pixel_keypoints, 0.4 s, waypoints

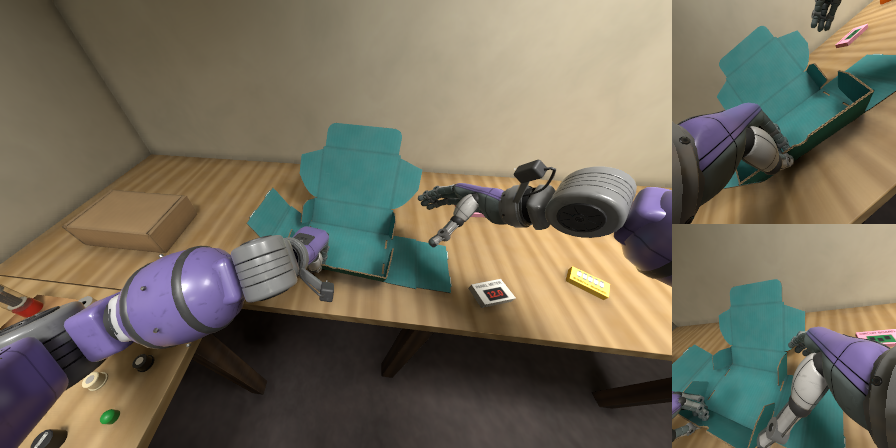R 183 -10 457, -72 46 52, 16 -61 78, 96, tips 15 -25 116, 21 119 116, 4 119 118, -12 119 113. L -37 88 501, 5 58 82, -29 79 -54, 0, tips 15 -39 124, 20 -52 124, 5 -52 125, -13 -50 122. Base. Head 0 46. Camera 474, 0 -69 -72

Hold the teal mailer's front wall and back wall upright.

R651443501t500500500i500500500m500500500r500500500 L483536443487582453489570456t502480492i500509496m500505498r501503499 E500500
